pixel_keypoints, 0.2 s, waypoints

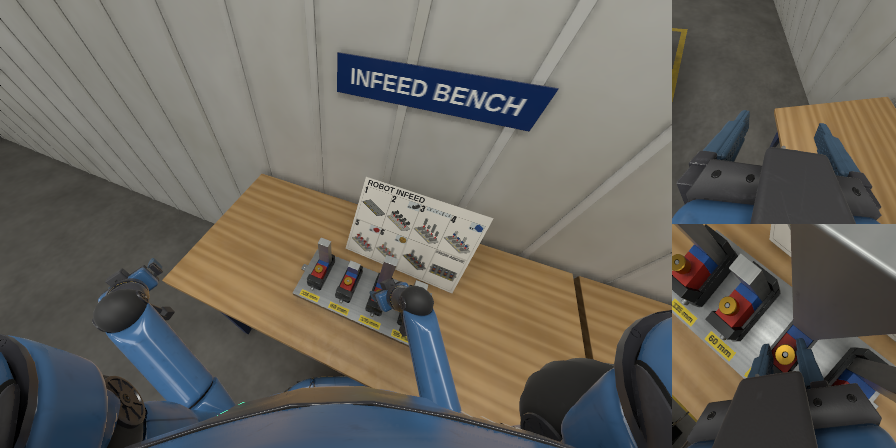R 141 222 793, -21 17 96, 90 -34 26, 35. L -517 137 632, -56 -9 82, 68 -61 40, 94. Base. Camera 851, 0 -61 -79

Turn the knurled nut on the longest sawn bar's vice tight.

R564602509540604504544598497 L294600500 B500500500
